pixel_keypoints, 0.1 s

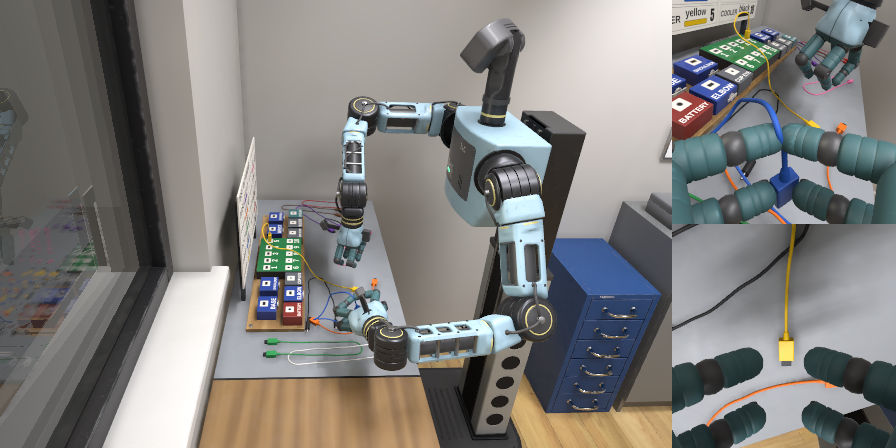R 38 116 1385, -3 87 48, 34 -45 83, 20, tips 19 -18 109, 19 18 109, -19 18 109, -19 -18 109. L 43 184 1158, -29 -26 92, 91 -38 18, 0, tips 19 5 109, 19 -7 109, -19 -12 107, -19 13 108. Base. Camera 854, 4 -88 -48

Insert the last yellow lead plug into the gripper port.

R514508503509569501515556506t500499500i500501500m500501500r500500500 L535648500t500492494i500512491m500509494r500491494 B500500500
